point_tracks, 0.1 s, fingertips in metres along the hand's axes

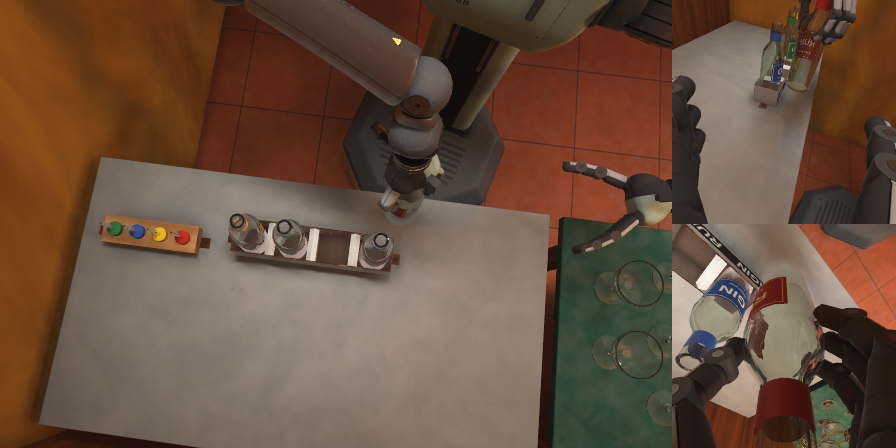R 132 -60 954, 9 30 95, 73 -67 15, 57, tips 0 -38 145, 23 31 147, 0 37 147, -23 26 146. L 434 -30 940, -97 12 20, -10 -99 11, 126, tips 0 76 145, 23 -74 147, 0 -74 147, -23 -74 147. Base. Camera 1169, 0 -20 -98
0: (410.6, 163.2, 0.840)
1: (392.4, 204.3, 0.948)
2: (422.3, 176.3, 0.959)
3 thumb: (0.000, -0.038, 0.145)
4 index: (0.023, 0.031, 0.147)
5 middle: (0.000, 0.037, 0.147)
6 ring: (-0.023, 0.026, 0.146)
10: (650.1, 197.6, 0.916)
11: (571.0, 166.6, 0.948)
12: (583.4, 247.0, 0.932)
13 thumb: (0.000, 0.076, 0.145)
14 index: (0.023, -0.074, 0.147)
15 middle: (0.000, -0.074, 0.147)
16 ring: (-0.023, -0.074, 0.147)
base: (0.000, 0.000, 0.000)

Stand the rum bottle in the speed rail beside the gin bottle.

0: (403.6, 155.9, 0.837)
1: (386.5, 194.0, 0.947)
2: (414.2, 175.4, 0.954)
3 thumb: (0.000, -0.007, 0.136)
4 index: (0.023, 0.013, 0.142)
5 middle: (0.000, 0.019, 0.144)
6 ring: (-0.023, 0.009, 0.141)
10: (650.2, 197.5, 0.916)
11: (571.0, 166.6, 0.948)
12: (583.5, 246.9, 0.932)
